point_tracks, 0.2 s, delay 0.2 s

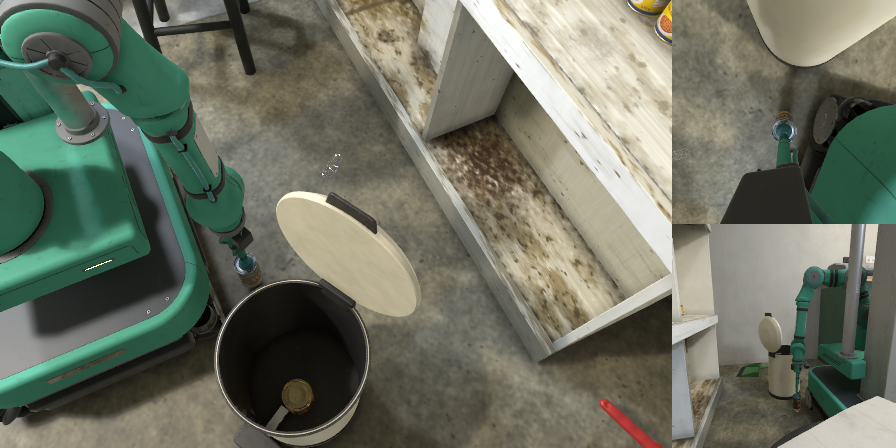R -195 86 1126, 0 43 90, -65 69 -32, 0. Camera 1173, 0 -43 -90
0: (235.3, 240.5, 1.018)
1: (248.2, 259.2, 1.129)
2: (241.7, 265.7, 1.123)

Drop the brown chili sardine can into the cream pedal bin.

0: (228.6, 222.6, 0.928)
1: (243.1, 244.9, 1.040)
2: (236.0, 251.9, 1.033)
